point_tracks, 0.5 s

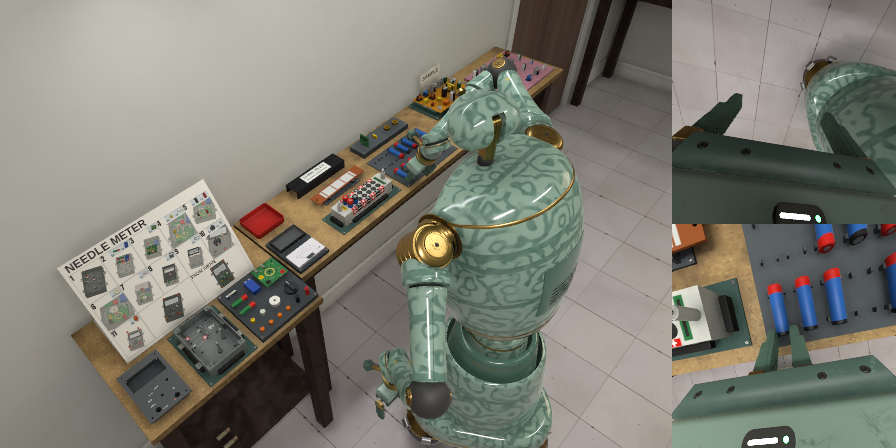R 249 -156 1752, -24 43 87, 71 -54 46, 17. L 172 519 1557, 7 70 71, 70 -54 46, 110. Base. Camera 1983, -7 -70 -71
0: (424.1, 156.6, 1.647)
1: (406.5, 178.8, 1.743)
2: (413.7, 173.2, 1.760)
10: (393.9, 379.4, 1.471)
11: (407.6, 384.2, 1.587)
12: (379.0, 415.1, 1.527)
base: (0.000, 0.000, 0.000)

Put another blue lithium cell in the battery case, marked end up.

0: (418.4, 142.6, 1.615)
1: (403.1, 167.8, 1.709)
2: (409.6, 163.5, 1.723)
